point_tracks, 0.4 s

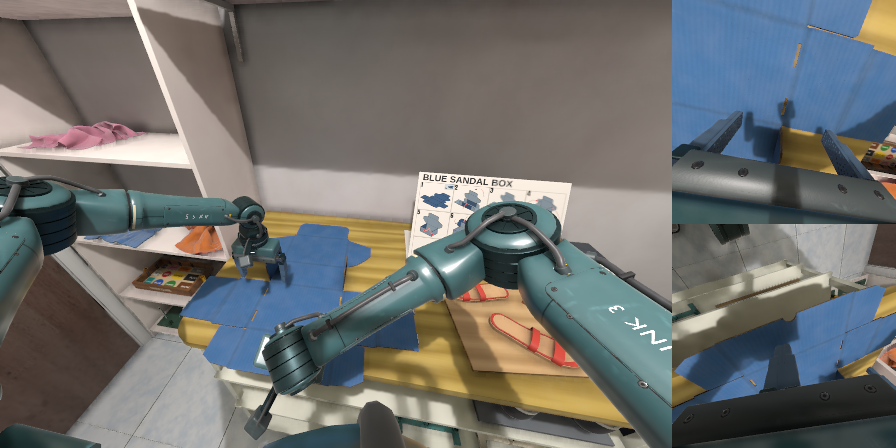R -93 275 458, -18 51 84, -96 -29 -3, 0. L -204 143 634, 0 82 57, -99 -9 12, 110. Base. Head 9 35. Camera 540, 0 -82 -58
0: (290.5, 357.1, 0.357)
1: (294.4, 358.7, 0.458)
2: (284.9, 356.1, 0.457)
10: (254.2, 240.9, 0.565)
11: (241.3, 271.1, 0.642)
12: (285.0, 276.4, 0.626)
base: (0.000, 0.000, 0.000)
head: (0.154, 0.615)

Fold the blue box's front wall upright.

0: (281.4, 392.5, 0.338)
1: (286.9, 386.6, 0.439)
2: (277.1, 383.8, 0.438)
10: (254.3, 240.9, 0.565)
11: (241.3, 271.0, 0.642)
12: (285.0, 276.3, 0.626)
